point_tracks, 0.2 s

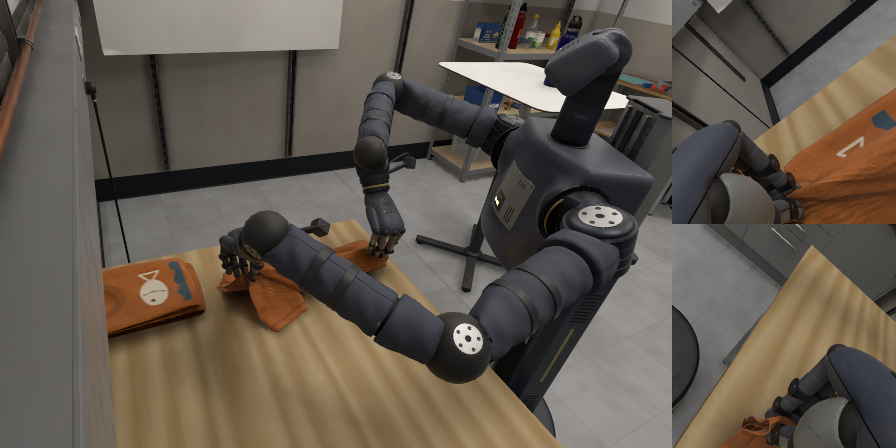R 109 59 957, -13 79 59, 45 58 -68, 0, tips 14 37 125, 21 50 126, 3 50 126, -13 47 122, -28 49 109. L -166 92 819, -16 75 65, 43 64 -63, 0, tips 15 -36 126, 21 -51 126, 4 -51 127, -12 -47 122, -28 -49 109. Base. Camera 637, 11 -83 -55
0: (393.8, 205.9, 0.886)
1: (380.4, 246.1, 0.964)
2: (384.9, 251.5, 0.951)
3: (0.014, 0.037, 0.125)
4: (0.021, 0.050, 0.126)
5: (0.003, 0.050, 0.126)
6: (-0.013, 0.047, 0.122)
7: (-0.028, 0.049, 0.109)
10: (252.3, 224.3, 0.741)
11: (251.8, 273.6, 0.812)
12: (248.7, 266.3, 0.825)
13: (0.015, -0.036, 0.126)
14: (0.021, -0.051, 0.126)
15: (0.004, -0.051, 0.127)
16: (-0.012, -0.047, 0.122)
17: (-0.028, -0.049, 0.109)
base: (0.000, 0.000, 0.000)

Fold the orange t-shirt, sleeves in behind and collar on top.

0: (392.3, 198.3, 0.886)
1: (377.8, 238.0, 0.966)
2: (382.3, 243.5, 0.953)
3: (0.022, 0.084, 0.096)
4: (0.018, 0.023, 0.111)
5: (0.006, 0.034, 0.117)
6: (-0.013, 0.048, 0.122)
7: (-0.028, 0.050, 0.109)
10: (250.9, 212.3, 0.738)
11: (249.3, 260.7, 0.814)
12: (246.2, 253.1, 0.826)
13: (0.022, -0.086, 0.096)
14: (0.018, -0.023, 0.111)
15: (0.005, -0.035, 0.118)
base: (0.000, 0.000, 0.001)
